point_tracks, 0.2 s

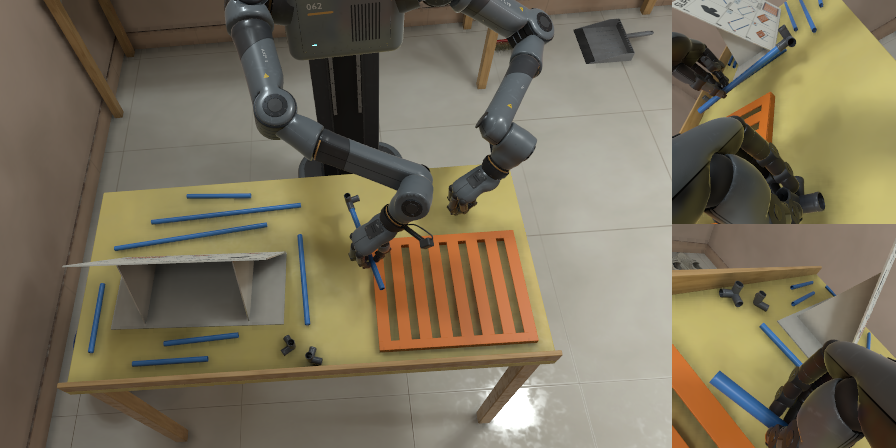R 81 84 1324, 7 48 88, -95 30 -9, 7, tips 17 33 123, 24 57 124, 6 56 124, -14 43 56. L 317 -49 1420, 8 52 85, 91 -39 16, 7, tips 17 -34 123, 24 -57 125, 6 -58 124, -14 -43 57. Base. Camera 2051, -6 -50 -86
0: (368.9, 235.5, 1.219)
1: (375.1, 257.1, 1.326)
2: (364.2, 260.6, 1.323)
3: (0.017, 0.033, 0.123)
4: (0.024, 0.057, 0.124)
5: (0.006, 0.056, 0.124)
6: (-0.014, 0.043, 0.056)
10: (466.7, 175.1, 1.318)
11: (465.8, 201.4, 1.422)
12: (456.3, 205.6, 1.417)
13: (0.017, -0.034, 0.123)
14: (0.024, -0.057, 0.125)
15: (0.006, -0.058, 0.124)
16: (-0.014, -0.043, 0.057)
base: (0.000, 0.000, 0.000)

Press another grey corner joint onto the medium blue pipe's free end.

0: (379.3, 232.1, 1.215)
1: (382.9, 253.9, 1.322)
2: (375.4, 257.6, 1.319)
3: (0.019, 0.051, 0.116)
4: (0.023, 0.047, 0.121)
5: (0.006, 0.049, 0.120)
6: (-0.013, 0.043, 0.056)
10: (465.8, 178.8, 1.329)
11: (463.6, 205.1, 1.433)
12: (456.6, 208.0, 1.430)
13: (0.019, -0.052, 0.117)
14: (0.023, -0.046, 0.121)
15: (0.006, -0.048, 0.120)
16: (-0.013, -0.042, 0.057)
base: (0.000, 0.000, 0.001)
